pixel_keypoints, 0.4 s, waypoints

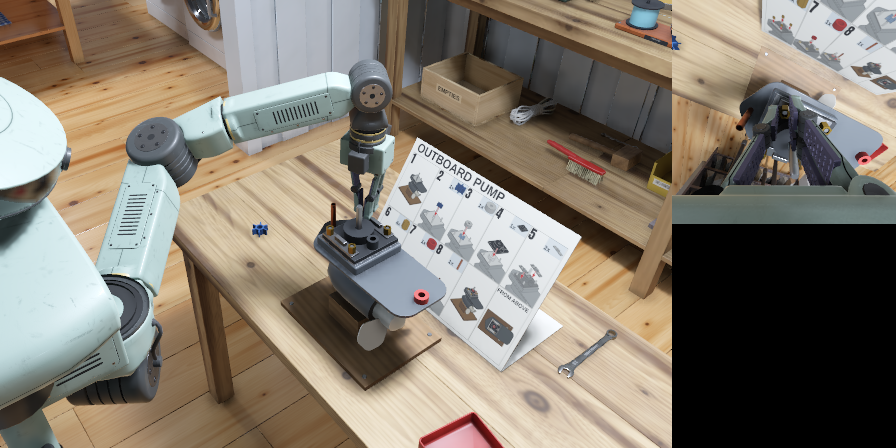R 55 -37 1229, 0 78 63, 89 29 -35, 12. Base. Camera 1008, 0 -78 -63

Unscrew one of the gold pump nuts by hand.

R530389500522472492535467508 B500500500
